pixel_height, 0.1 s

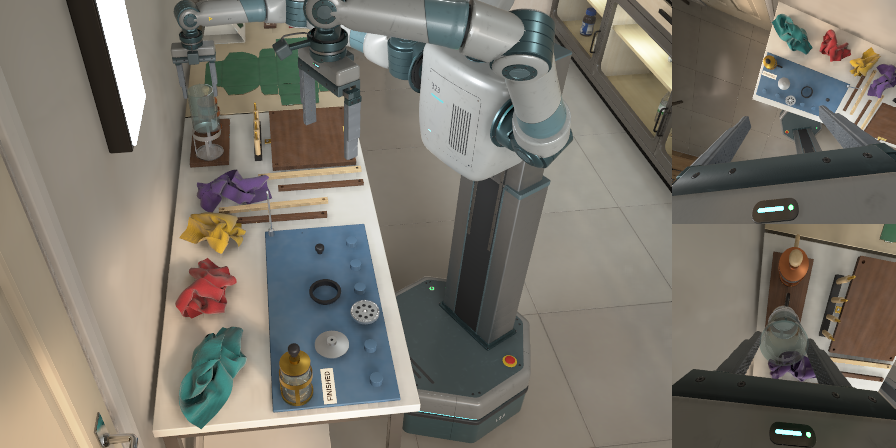R -441 1127 1884, 0 100 0, 99 0 12, 83. L -19 730 1068, 0 100 0, -56 0 83, 128. Base. Camera 1377, -1 67 74, 100 1 0

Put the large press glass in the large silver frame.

R199093246500500500495 L329133647 B500500500
